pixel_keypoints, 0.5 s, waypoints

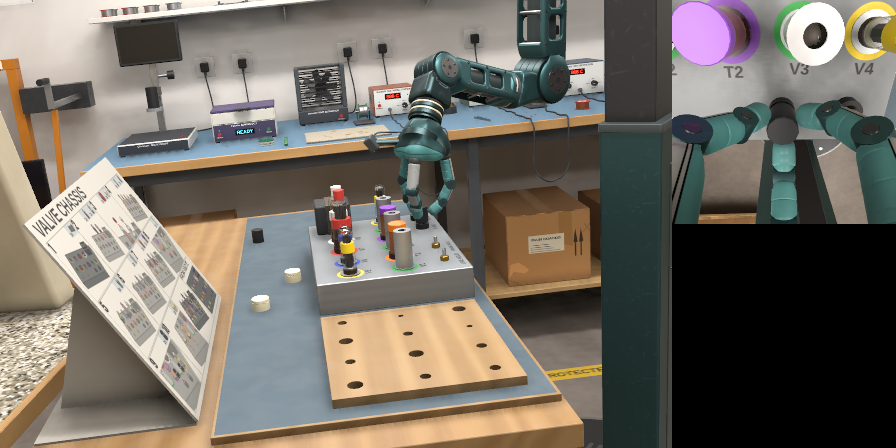R 154 -30 1395, 2 96 29, 43 -27 86, 23, tips 0 -20 154, 17 10 153, -18 10 153. Base. Camera 452, -10 -96 -26

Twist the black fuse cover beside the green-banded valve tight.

R585375499590477502577470497t500504499i497499499m503498499 B500500500
